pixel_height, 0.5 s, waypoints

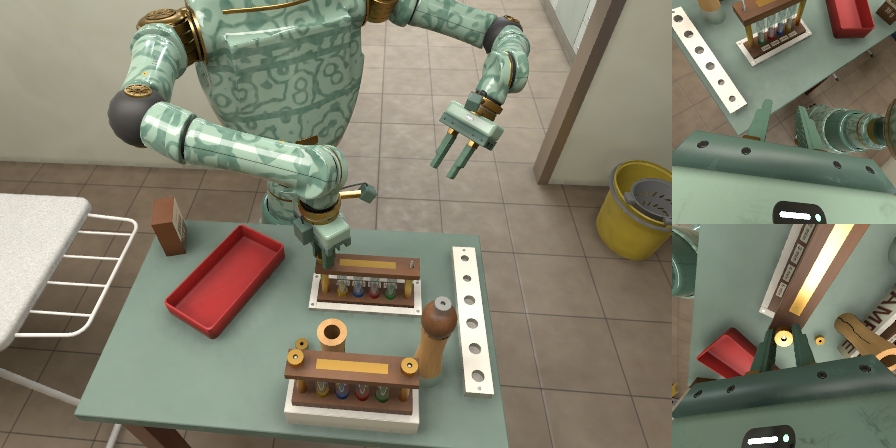R -43 676 521, 0 100 0, 56 0 -83, 23. L 201 635 710, -50 77 -41, -63 0 77, 33. Base. Camera 808, -2 75 66, 100 3 0

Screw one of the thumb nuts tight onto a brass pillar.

R323255132500550500497 L444167173 B500500500
